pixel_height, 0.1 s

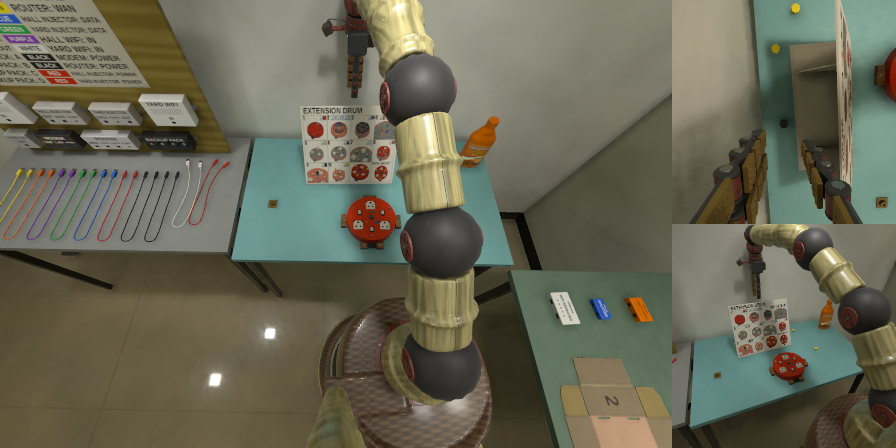R 60 575 776, 1 100 -1, -3 -1 -100, 36. Base. Camera 860, 0 89 45, 100 0 0

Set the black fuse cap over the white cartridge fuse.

R347095249499501500500
